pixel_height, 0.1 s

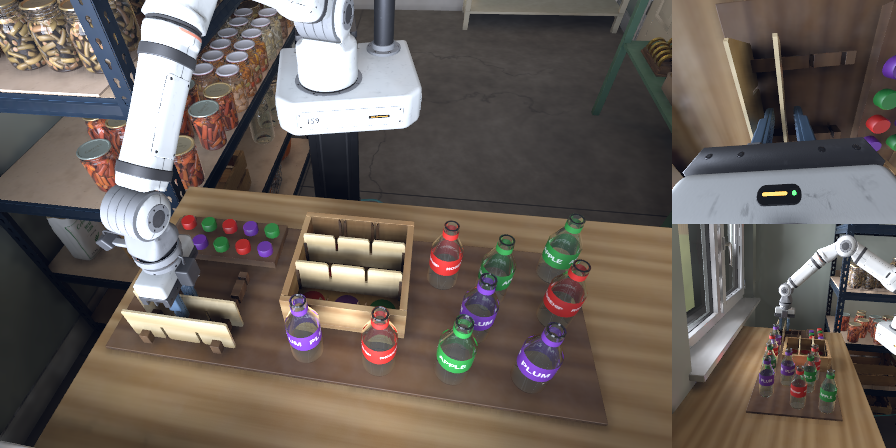R -295 638 427, 0 100 0, 17 0 98, 27. Camera 702, -4 73 69, 100 5 0

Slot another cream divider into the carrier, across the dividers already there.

R185302063500500500475
